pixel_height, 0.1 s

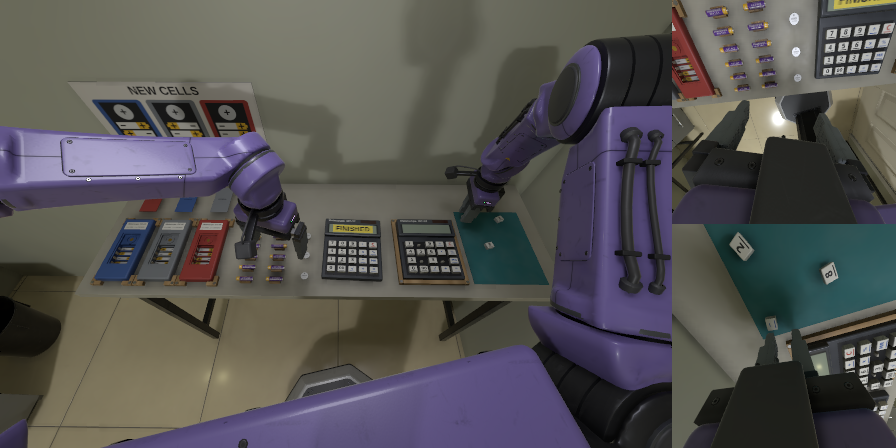R 366 603 445, -1 100 -1, -15 -1 -99, 23. L -117 467 270, 0 100 0, 95 0 -31, 94. Base. Camera 649, 0 83 56, 100 0 0

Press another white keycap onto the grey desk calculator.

R467213027501502499500 L277243182500500500500 B500500500
